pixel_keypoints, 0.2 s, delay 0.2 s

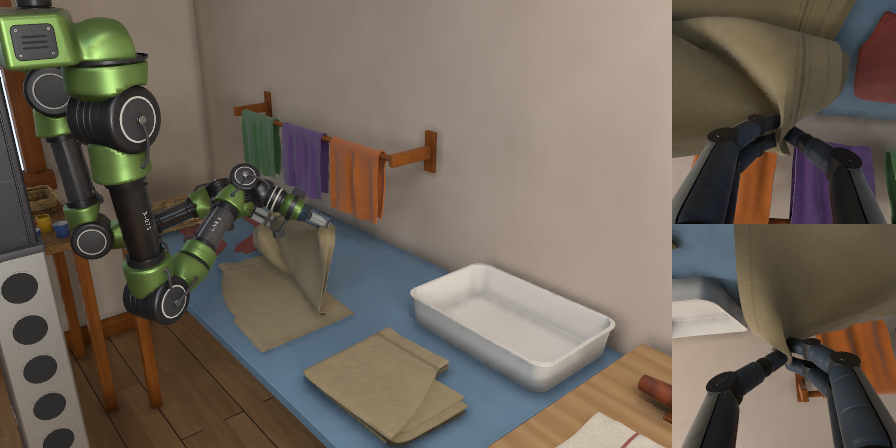R -26 -1 1502, 67 33 66, -59 -29 75, 0, tips 0 -5 140, 12 9 145, -12 8 144. L -206 -13 1807, 65 38 66, -59 -29 75, 0, tips 0 6 142, 12 -9 144, -12 -9 145. Base. Camera 811, -3 -93 -38

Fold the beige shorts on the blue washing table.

R461466505497493505492489505t500517490i500482491m500484492 L405466503433488503436491503t500480488i500517492m500517492
